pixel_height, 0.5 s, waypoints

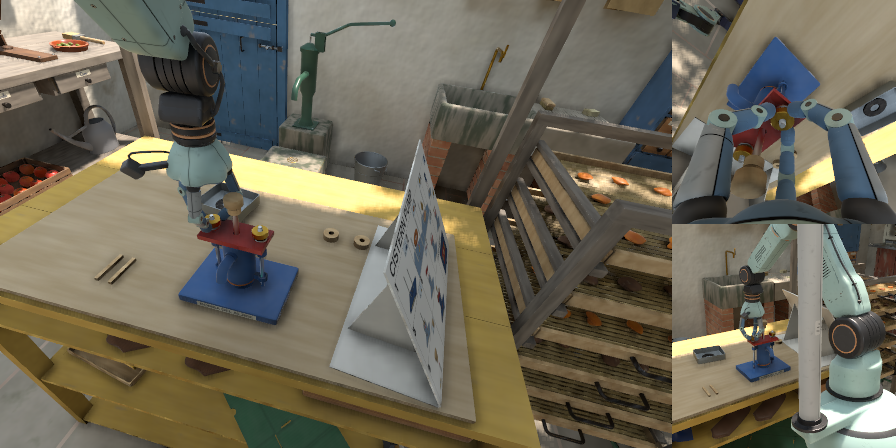R -182 366 433, 0 100 0, 0 0 100, 23, tips 0 -20 146, 16 4 145, -16 15 146. Base. Camera 547, 7 63 77, 99 -11 0

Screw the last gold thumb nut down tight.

R205194231500499500516t500492500i508508501m493500500 B500500500
